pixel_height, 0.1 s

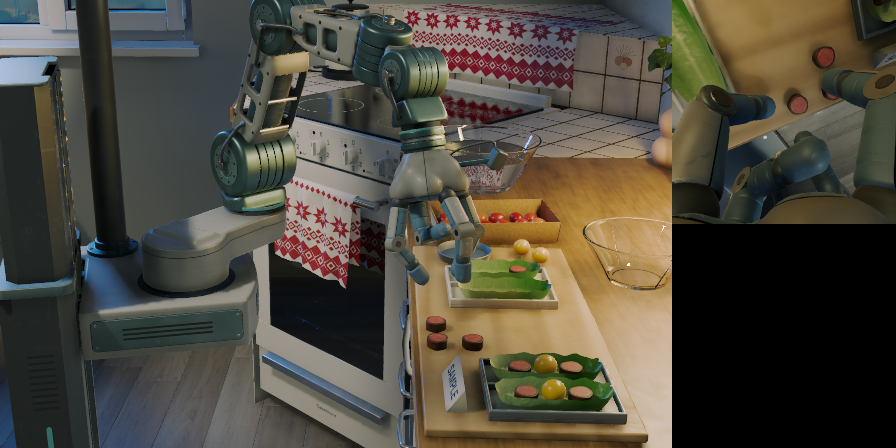R 138 481 1182, 14 95 -28, -92 2 -40, 33, tips 0 -24 157, 58 0 157, 0 28 157, 23 0 98. Base. Camera 566, 0 33 94, 100 0 0

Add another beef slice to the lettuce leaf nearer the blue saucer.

R430272084500497502501t500500500i500500500m500500500r500500500 B500500500
